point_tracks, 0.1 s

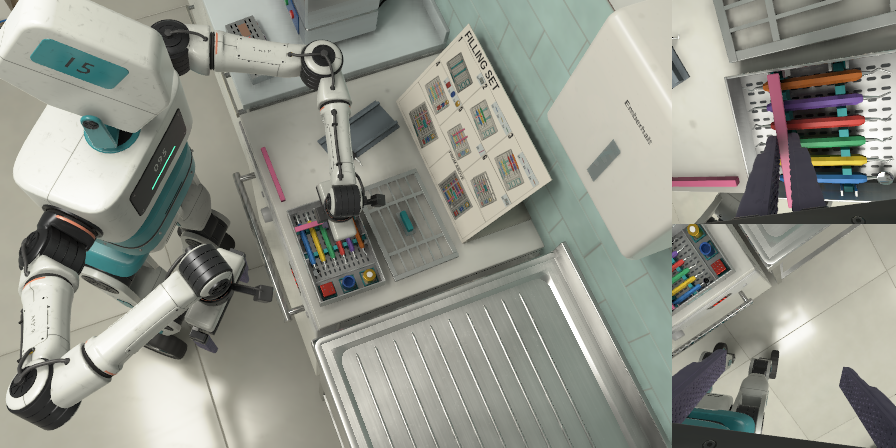R -199 159 1251, -3 35 93, -36 87 -34, 128. L -22 -10 1632, -16 14 98, 31 95 -8, 11. Base. Camera 1576, 3 -35 -93
0: (216.9, 293.5, 1.139)
1: (242.0, 274.1, 1.276)
2: (208.1, 348.5, 1.226)
10: (333.5, 210.8, 1.515)
11: (327.6, 225.0, 1.631)
12: (323.5, 212.6, 1.634)
base: (0.000, 0.000, 0.000)

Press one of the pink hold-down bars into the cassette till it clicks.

0: (216.8, 293.5, 1.139)
1: (241.9, 274.1, 1.276)
2: (208.1, 348.6, 1.226)
10: (334.1, 211.1, 1.518)
11: (327.7, 223.4, 1.635)
12: (325.0, 215.4, 1.637)
base: (0.000, 0.000, -0.001)
